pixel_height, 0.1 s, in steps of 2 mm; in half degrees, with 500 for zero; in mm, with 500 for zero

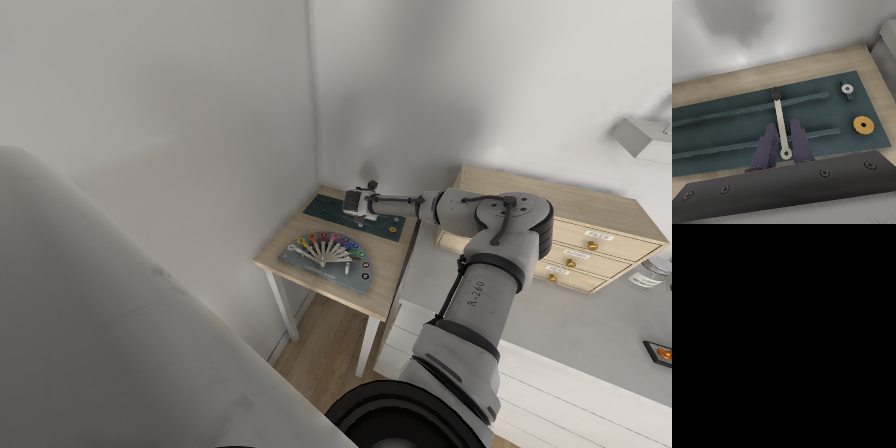R 109 559 633, 25 74 63, 93 0 -37, 19. Camera 1418, 0 70 72, 100 0 0

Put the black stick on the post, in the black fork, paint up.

R363214423
